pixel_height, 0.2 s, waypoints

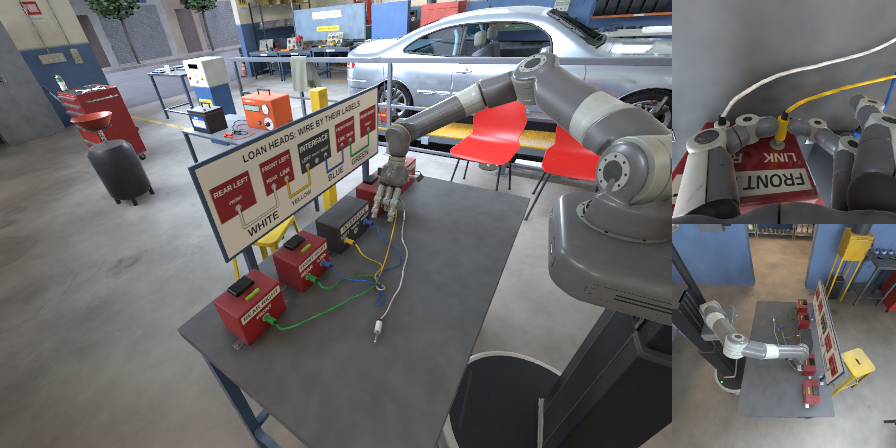R 155 637 976, -13 98 -15, -43 -19 -88, 9, tips 0 -19 158, 30 94 176, 0 14 160, -30 97 176. Base. Camera 679, -5 58 81, 100 8 0

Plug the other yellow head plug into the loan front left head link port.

R389207042501500501502t500499500i500500500m500502500r500500500 B500500500
